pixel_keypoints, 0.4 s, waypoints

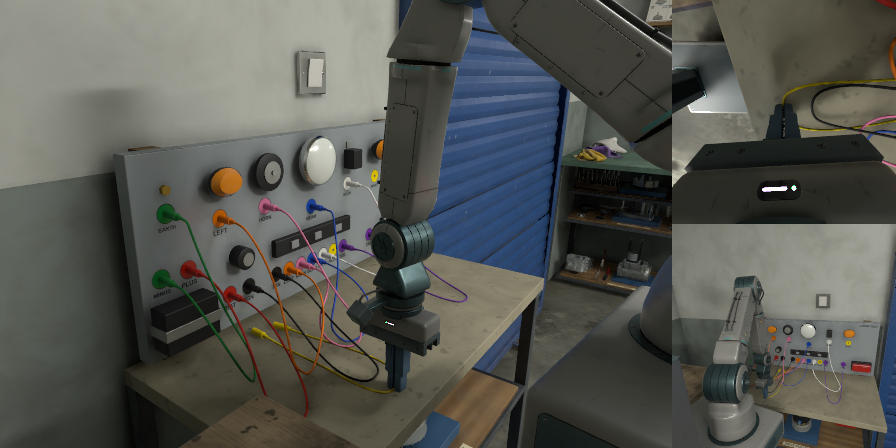R 93 238 743, 0 96 28, -76 -18 62, 2. Base. Camera 453, 0 -96 -29

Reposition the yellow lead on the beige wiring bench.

R562609493565721495555715491 B500500500
